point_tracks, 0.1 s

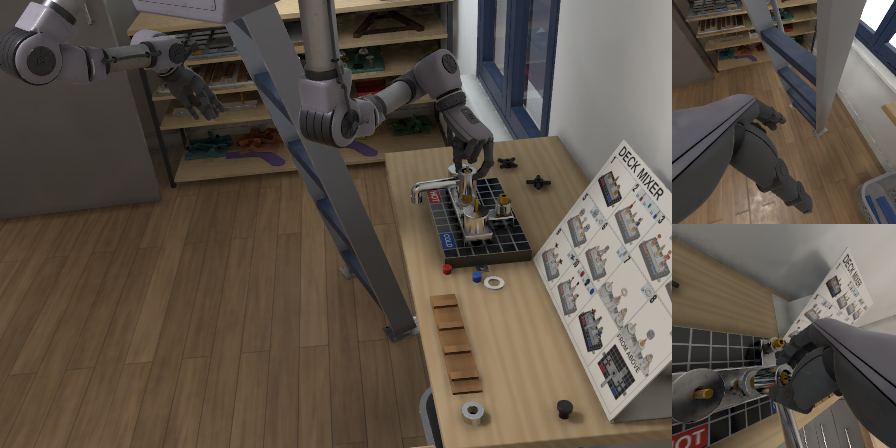R 287 -117 1426, -10 91 41, 78 32 -54, 28, tips 15 25 124, 22 67 125, 5 70 125, -12 43 56, -28 41 51. L -298 -275 1627, 56 79 24, 5 25 -97, 96, tips 15 12 123, 26 -105 124, 5 -106 125, -16 -106 122, -40 -102 103. Base. Camera 867, -10 -83 -56
0: (477.9, 114.9, 1.377)
1: (457.8, 166.0, 1.439)
2: (477.5, 172.1, 1.413)
3: (0.015, 0.025, 0.124)
4: (0.022, 0.067, 0.125)
5: (0.005, 0.070, 0.125)
6: (-0.012, 0.043, 0.056)
7: (-0.028, 0.041, 0.051)
10: (184.2, 70.0, 1.599)
11: (211.0, 113.5, 1.571)
12: (216.9, 109.4, 1.683)
13: (0.015, 0.012, 0.123)
14: (0.026, -0.105, 0.124)
15: (0.005, -0.106, 0.125)
16: (-0.016, -0.106, 0.122)
17: (-0.040, -0.102, 0.103)
base: (0.000, 0.000, 0.000)

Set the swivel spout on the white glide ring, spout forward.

0: (478.9, 123.4, 1.386)
1: (461.1, 174.2, 1.445)
2: (474.2, 179.1, 1.426)
3: (0.020, 0.062, 0.108)
4: (0.020, 0.050, 0.119)
5: (0.005, 0.048, 0.115)
6: (-0.012, 0.042, 0.056)
10: (184.2, 70.0, 1.599)
11: (211.1, 113.5, 1.571)
12: (216.9, 109.4, 1.683)
